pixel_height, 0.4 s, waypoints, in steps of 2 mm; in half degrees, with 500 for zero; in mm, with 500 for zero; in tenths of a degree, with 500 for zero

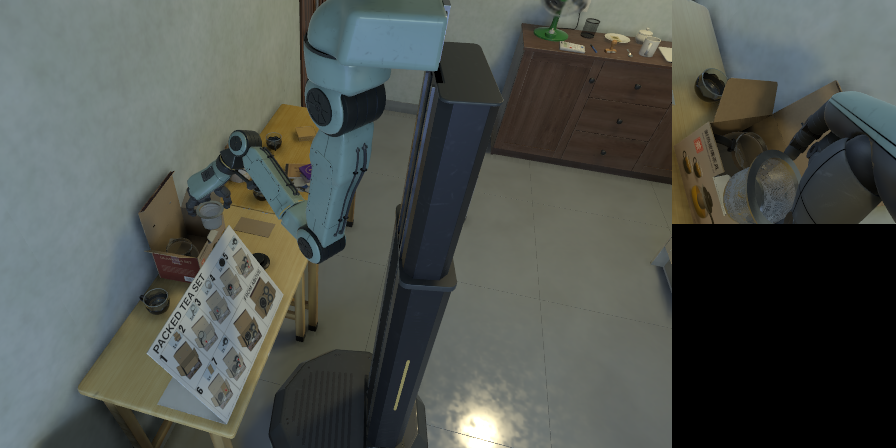R -346 924 1035, -10 97 24, -92 0 -40, 54, tips 20 4 149, 19 103 150, 8 53 80, -13 50 71. Base. Camera 1881, 3 68 73, 100 -4 0

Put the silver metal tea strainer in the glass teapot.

R185218471499499501485t500506500i500494500m500500501r500500500 B500500500
